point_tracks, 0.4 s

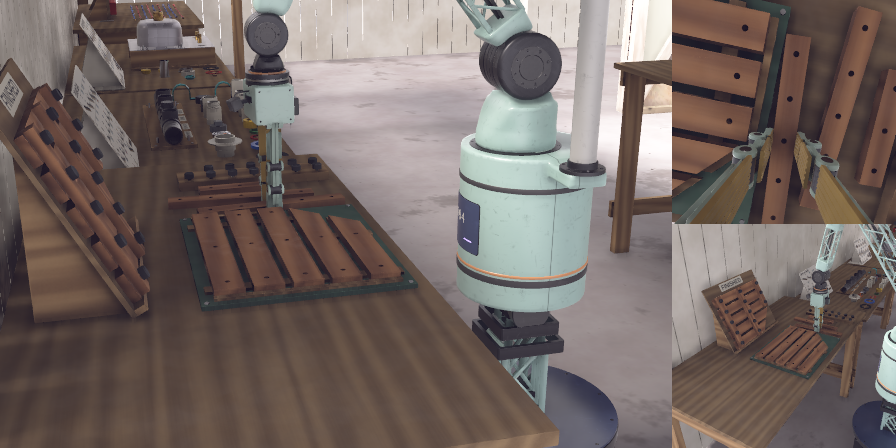R -136 -62 1940, 1 95 33, -30 -31 90, 35. Base. Camera 613, -1 -94 -33
0: (268.7, 138.3, 1.901)
1: (273.7, 197.2, 1.915)
2: (267.6, 190.0, 1.964)
base: (0.000, 0.000, 0.000)

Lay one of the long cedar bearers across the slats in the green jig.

0: (269.0, 118.7, 1.870)
1: (272.0, 176.6, 1.900)
2: (269.7, 174.1, 1.918)
